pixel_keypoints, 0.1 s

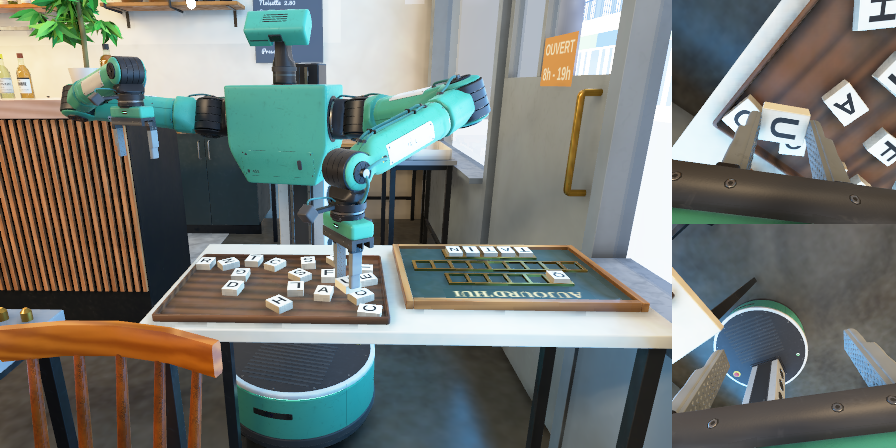R -533 -192 1213, 1 95 30, -90 -12 41, 110. L 21 102 867, 0 96 29, -48 -25 84, 43. Base. Camera 429, -1 -95 -30

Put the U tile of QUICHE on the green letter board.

R296324500 L533483512522565503543577521 B500500500
